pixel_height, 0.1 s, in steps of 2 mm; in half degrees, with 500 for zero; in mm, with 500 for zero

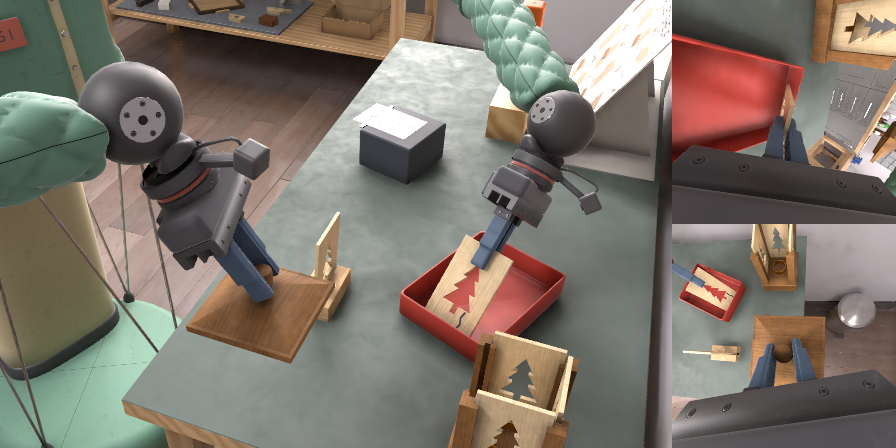R -73 487 529, 49 87 -6, -12 0 -99, 23. L 202 634 726, -48 74 -47, -52 -67 -53, 4. Camera 1511, 0 62 78, 100 0 0

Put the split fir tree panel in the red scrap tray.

R261276512500500500477 L481265434500500500496
